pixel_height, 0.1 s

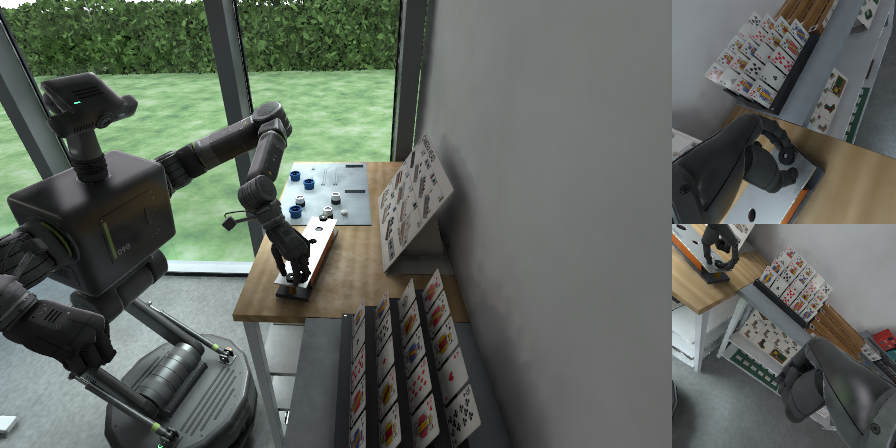R -400 487 350, 0 100 0, 100 0 0, 0, tips 21 44 80, 17 48 125, 6 43 74, -10 40 66, -22 39 59. L -129 585 653, -1 100 0, -77 -1 64, 35, tips 15 -22 125, 24 -71 125, 7 -71 125, -10 -40 66, -21 -39 59. Base. Camera 654, -1 55 83, 100 3 0

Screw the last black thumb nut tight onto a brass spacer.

R099359166t500500500i500500500m500500500r500500500l500500500 L290275069500447499501t500500500i500500500m500500500r500500500l501500499 B500500500
